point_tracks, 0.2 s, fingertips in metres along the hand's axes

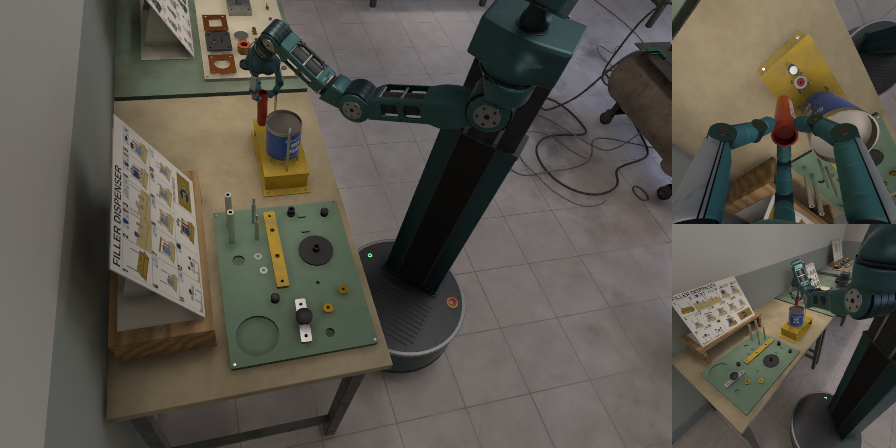R -220 -392 1479, -13 59 80, 56 70 -43, 26, tips 0 -20 152, 19 11 152, -19 11 152. Base. Camera 1974, 13 -59 -80
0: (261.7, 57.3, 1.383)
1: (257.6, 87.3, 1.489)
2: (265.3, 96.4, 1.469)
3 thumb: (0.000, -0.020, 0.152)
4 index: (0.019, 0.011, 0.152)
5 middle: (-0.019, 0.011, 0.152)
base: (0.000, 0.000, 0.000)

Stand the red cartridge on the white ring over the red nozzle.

0: (274.8, 59.6, 1.396)
1: (271.0, 90.4, 1.499)
2: (276.3, 96.7, 1.485)
3 thumb: (0.000, -0.009, 0.147)
4 index: (0.003, 0.001, 0.144)
5 middle: (-0.004, 0.003, 0.145)
